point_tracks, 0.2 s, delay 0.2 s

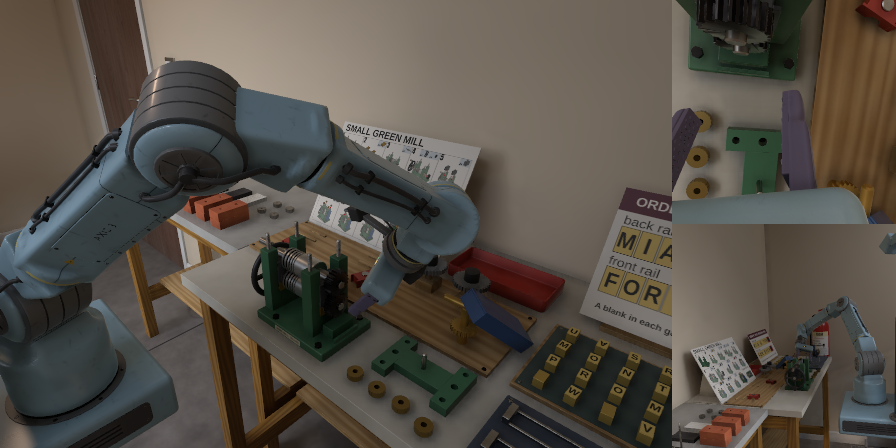R 63 89 712, -39 51 76, 45 -62 64, 63. Base. Camera 1369, -1 -91 -42
0: (411.5, 242.5, 0.620)
1: (362.5, 295.3, 0.685)
2: (382.6, 260.1, 0.739)
base: (0.000, 0.000, 0.000)

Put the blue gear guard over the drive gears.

0: (408.3, 229.0, 0.625)
1: (384.8, 302.8, 0.672)
2: (384.7, 259.3, 0.740)
